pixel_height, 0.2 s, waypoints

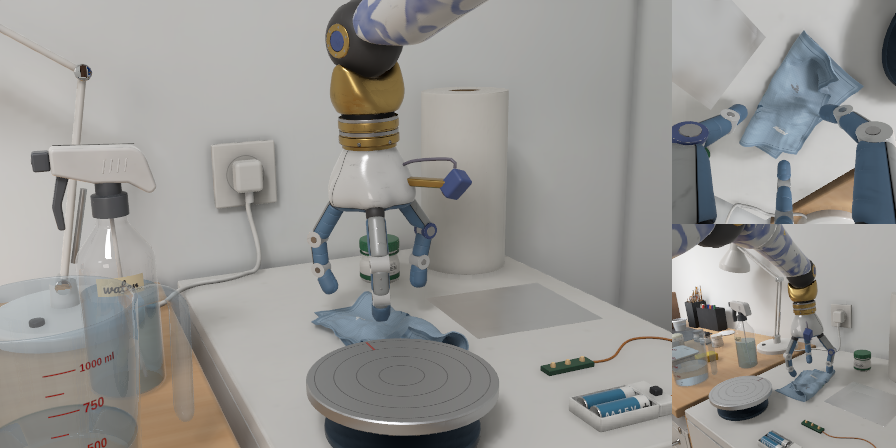R 34 258 749, 3 100 3, -85 4 -53, 91, tips 0 -54 147, 46 26 147, -46 27 147. Camera 308, -1 25 97, 100 3 0

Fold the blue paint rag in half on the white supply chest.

R375288049502506497511t500495500i505503500m495503500
